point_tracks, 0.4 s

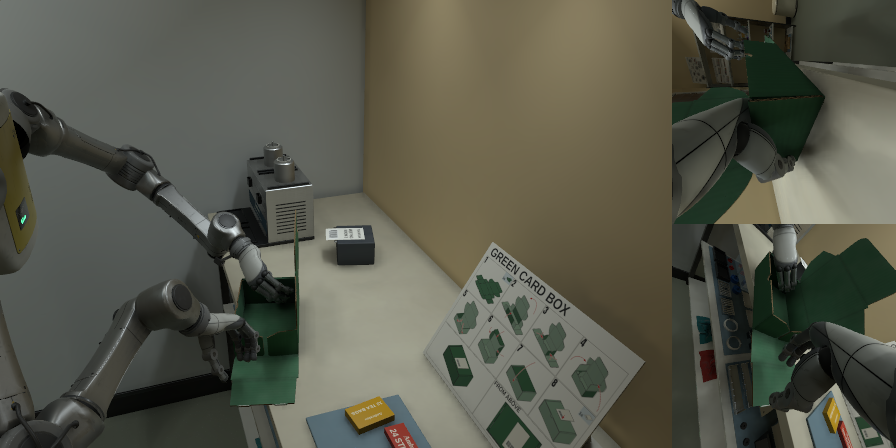R -212 288 1151, 24 92 31, 48 -39 79, 52, tips 13 17 134, 25 85 136, 7 85 135, -11 86 132. L -138 182 1473, 77 53 36, -12 -43 89, 17, tips 16 -35 132, 23 -68 134, 6 -70 135, -12 -71 132. Base. Camera 1651, -1 -90 -43
0: (213.4, 312.6, 1.114)
1: (220.3, 374.2, 1.123)
2: (242.3, 353.6, 1.179)
3: (0.013, 0.017, 0.134)
4: (0.025, 0.085, 0.136)
5: (0.007, 0.085, 0.135)
6: (-0.011, 0.086, 0.132)
10: (244.5, 269.3, 1.430)
11: (282.0, 288.6, 1.490)
12: (282.5, 296.3, 1.456)
13: (0.016, -0.035, 0.132)
14: (0.023, -0.068, 0.134)
15: (0.006, -0.070, 0.135)
16: (-0.012, -0.071, 0.132)
base: (0.000, 0.000, 0.000)

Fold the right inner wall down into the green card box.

0: (213.1, 312.3, 1.115)
1: (220.0, 373.9, 1.123)
2: (242.1, 353.3, 1.180)
3: (0.013, 0.016, 0.134)
4: (0.025, 0.085, 0.135)
5: (0.007, 0.085, 0.136)
6: (-0.012, 0.087, 0.131)
10: (244.0, 269.0, 1.430)
11: (281.5, 287.8, 1.492)
12: (282.0, 296.4, 1.454)
13: (0.015, -0.032, 0.134)
14: (0.024, -0.070, 0.136)
15: (0.007, -0.070, 0.135)
16: (-0.011, -0.071, 0.132)
